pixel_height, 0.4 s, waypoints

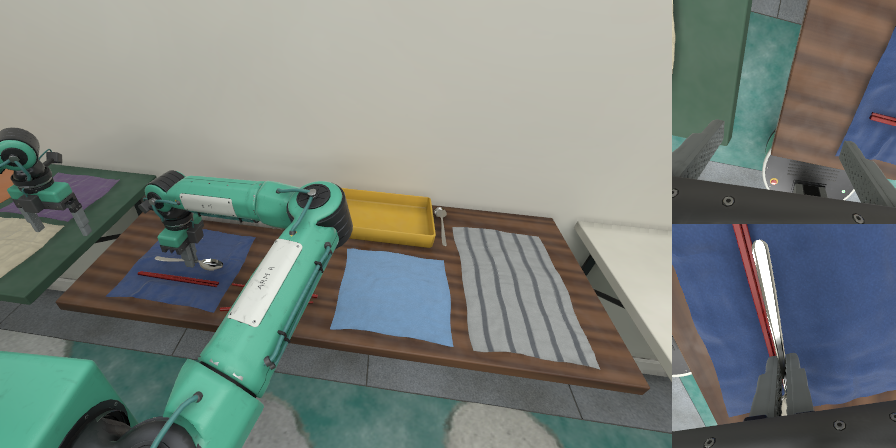R -344 633 636, 1 100 -1, 20 0 98, 6. L -645 556 658, 0 100 0, 100 0 -8, 110. Base. Camera 698, 2 62 78, 100 -4 0

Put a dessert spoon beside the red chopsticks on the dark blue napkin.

R181265052500495500499 L061227143 B500500500
